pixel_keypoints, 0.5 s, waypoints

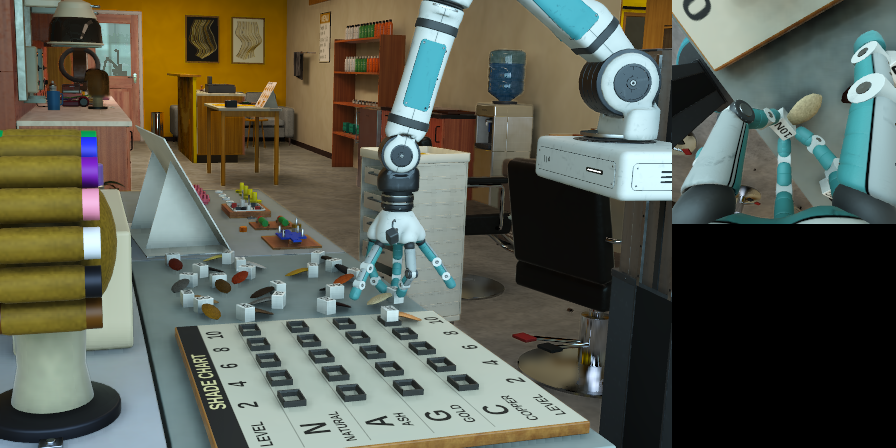R 110 119 1552, -2 98 18, -46 -17 87, 28, tips 0 -21 145, 103 -33 137, 13 18 145, -13 18 146, -103 -34 138. Base. Camera 433, 2 -98 -18

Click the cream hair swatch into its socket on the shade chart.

R544466476550564483536560470t500527482i488504507m485478485r515479485l509503506
